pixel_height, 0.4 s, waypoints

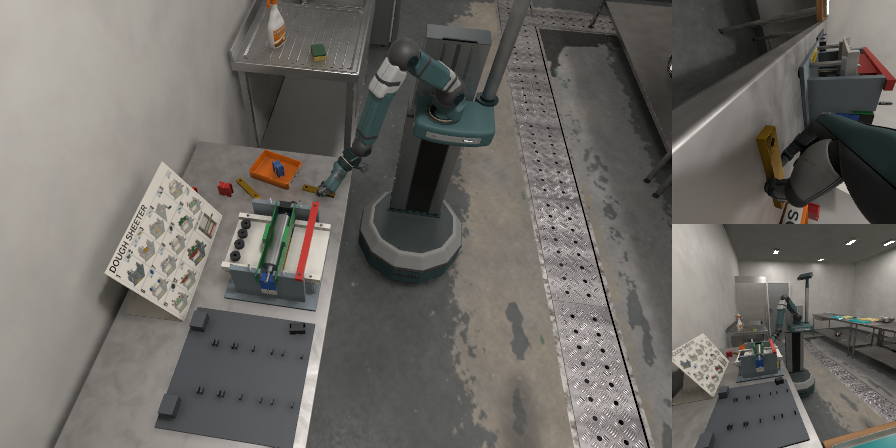R -38 1292 1114, -65 74 20, -29 0 -96, 10, tips 15 28 124, 15 62 125, 6 44 74. Base. Camera 1305, 2 80 59, 100 -2 0

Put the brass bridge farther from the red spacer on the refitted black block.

R318183051500500500490t501514496i502487496m500500496 B500500500
